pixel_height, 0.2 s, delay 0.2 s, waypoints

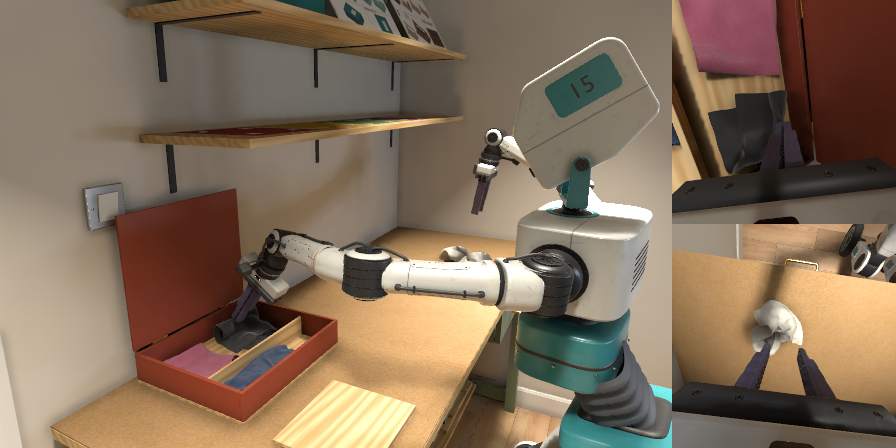R 499 375 1673, -15 98 9, -50 0 -87, 50. L -251 529 1140, -49 82 29, -71 -57 41, 3. Base. Camera 596, 0 25 97, 100 1 0

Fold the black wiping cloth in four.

R477208222 L238314067500500500501 B500500501
